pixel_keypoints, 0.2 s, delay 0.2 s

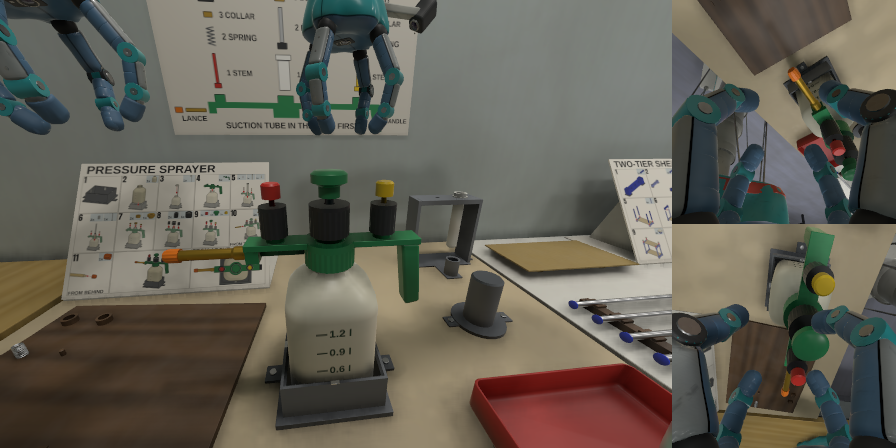R 10 -114 263, 0 94 33, -50 29 -82, 64, tips 0 -42 123, 35 0 124, 0 36 123, -36 0 123. L -216 -96 199, 17 92 34, -29 -28 91, 62, tips 0 42 124, 33 0 124, 0 -33 124, -33 0 124. Base. Head -38 20. Camera 315, 0 -94 -33

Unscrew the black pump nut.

R499145379511369397481367394t500507500i497500500m500497500r503500500 L249197661320421540327416753t500483497i479500493m500521493r521500493 B500500500
